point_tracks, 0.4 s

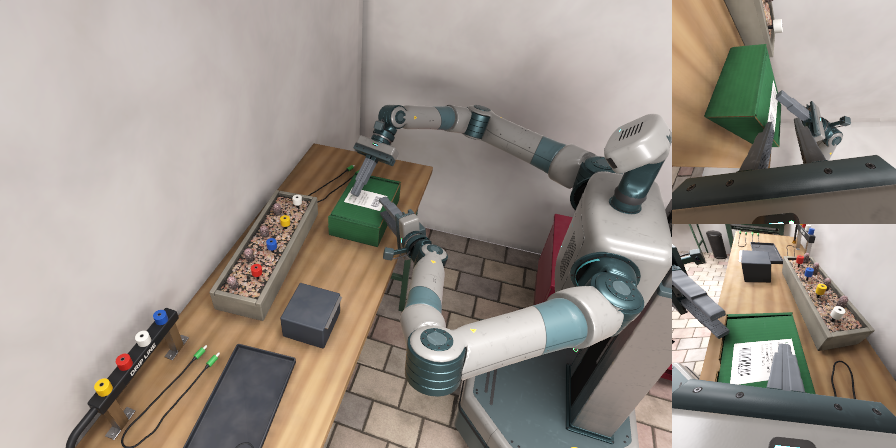R 61 -99 1436, -44 90 -4, -81 -38 45, 0. L 141 -46 1352, -35 -54 76, -14 -78 -61, 38. Base. Camera 1769, -1 -75 -66
0: (372.1, 155.7, 1.441)
1: (357.6, 191.8, 1.432)
2: (352.1, 189.5, 1.441)
10: (403.4, 229.9, 1.260)
11: (383.3, 198.7, 1.334)
12: (384.8, 214.9, 1.369)
base: (0.000, 0.000, 0.000)

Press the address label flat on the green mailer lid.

0: (382.3, 157.8, 1.431)
1: (367.8, 194.2, 1.422)
2: (362.2, 191.8, 1.431)
10: (395.7, 237.0, 1.169)
11: (371.5, 204.0, 1.245)
12: (378.1, 227.8, 1.289)
